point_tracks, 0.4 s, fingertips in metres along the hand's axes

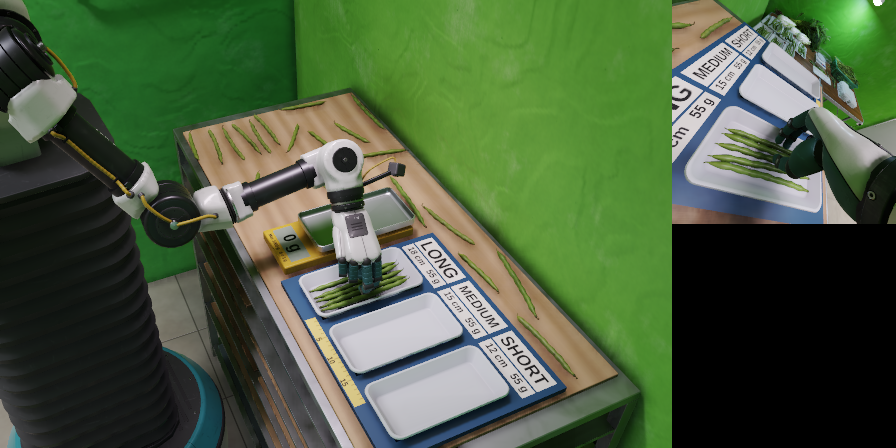R 51 100 1295, 0 76 65, 29 62 -73, 15, tips 15 32 124, 24 62 125, 6 62 126, -10 41 65, -21 39 59. Base. Camera 966, 0 -76 -65
0: (365.2, 228.1, 1.217)
1: (360.2, 271.7, 1.307)
2: (366.4, 284.7, 1.282)
3 thumb: (0.015, 0.032, 0.124)
4 index: (0.024, 0.062, 0.125)
5 middle: (0.006, 0.062, 0.126)
6 ring: (-0.010, 0.041, 0.065)
7 little: (-0.021, 0.039, 0.059)
base: (0.000, 0.000, 0.000)

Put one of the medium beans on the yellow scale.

0: (366.1, 203.4, 1.182)
1: (360.9, 250.0, 1.272)
2: (367.2, 262.8, 1.247)
6 ring: (-0.010, 0.040, 0.066)
